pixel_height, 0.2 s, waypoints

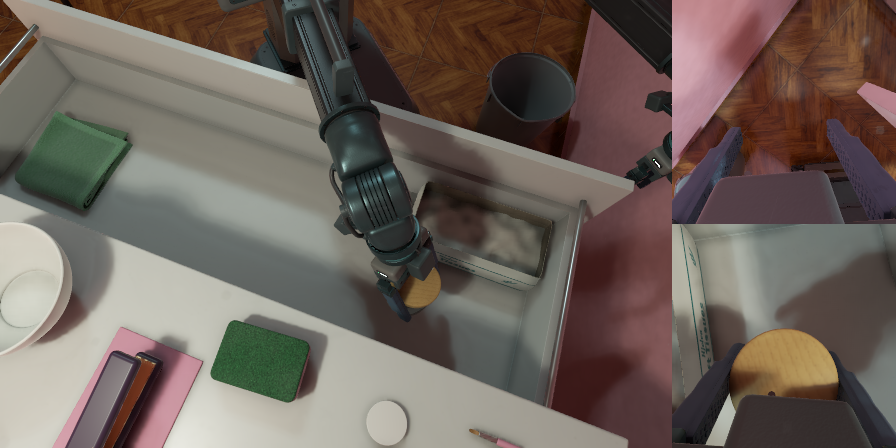R 128 630 133, 35 90 -26, -60 0 -80, 73. L 508 653 320, 0 100 0, -91 0 -41, 80. Camera 707, 0 93 37, 100 0 0

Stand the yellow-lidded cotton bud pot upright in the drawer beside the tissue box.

R393276077500495500498 L622190054500500500500
